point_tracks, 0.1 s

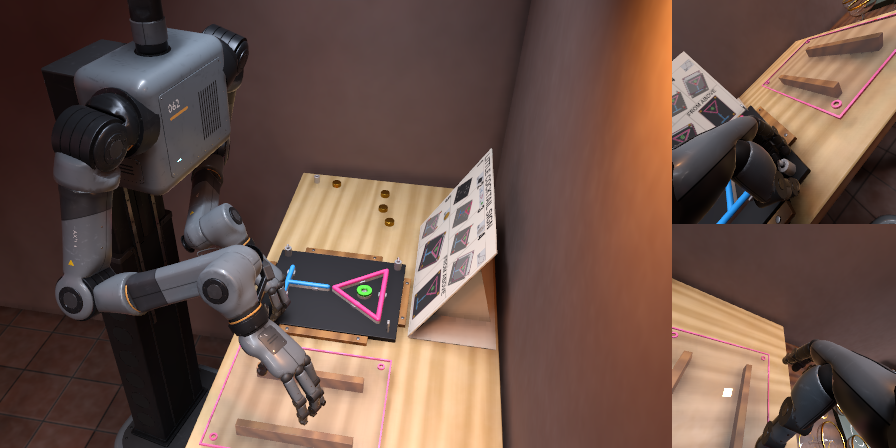R -80 275 1039, -1 80 60, 80 36 -48, 96, tips 17 -13 122, 29 106 123, 6 107 125, -18 107 121. L -161 192 1391, -2 81 59, -90 -27 34, 33, tips 17 -23 124, 26 -75 124, 6 -70 124, -13 -40 65. Base. Camera 1006, 1 -81 -59
0: (284.5, 336.3, 0.967)
1: (262.1, 369.1, 1.067)
2: (314.5, 402.6, 1.011)
3: (0.017, -0.013, 0.122)
4: (0.029, 0.106, 0.123)
5: (0.006, 0.107, 0.125)
6: (-0.018, 0.107, 0.121)
10: (261.2, 267.0, 1.321)
11: (253.9, 304.1, 1.400)
12: (273.9, 311.4, 1.382)
13: (0.017, -0.023, 0.124)
14: (0.026, -0.075, 0.124)
15: (0.006, -0.070, 0.124)
16: (-0.013, -0.040, 0.065)
base: (0.000, 0.000, 0.000)

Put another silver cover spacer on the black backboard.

0: (284.7, 336.3, 0.967)
1: (262.3, 369.0, 1.067)
2: (314.7, 402.6, 1.011)
4: (0.029, 0.106, 0.124)
10: (260.7, 267.4, 1.320)
11: (253.2, 304.4, 1.399)
12: (273.6, 311.8, 1.381)
13: (0.016, -0.024, 0.124)
14: (0.026, -0.074, 0.124)
15: (0.006, -0.071, 0.124)
16: (-0.013, -0.040, 0.066)
